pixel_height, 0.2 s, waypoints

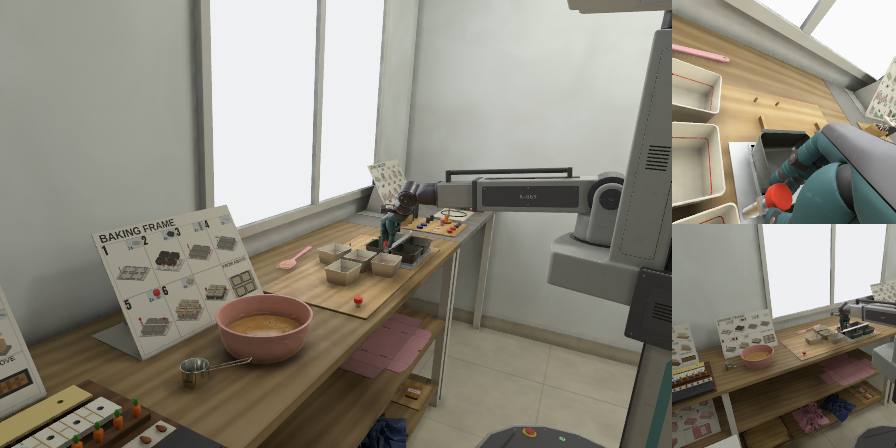R 207 480 1604, -1 100 -1, -30 1 95, 17, tips 12 31 122, 24 63 123, 6 64 123, -8 28 64, -17 31 57. Base. Camera 570, 1 25 97, 100 -4 0

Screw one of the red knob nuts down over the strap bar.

R386242091501551499486t506520492i498490498m500490496r500500500l501500501 B500499500
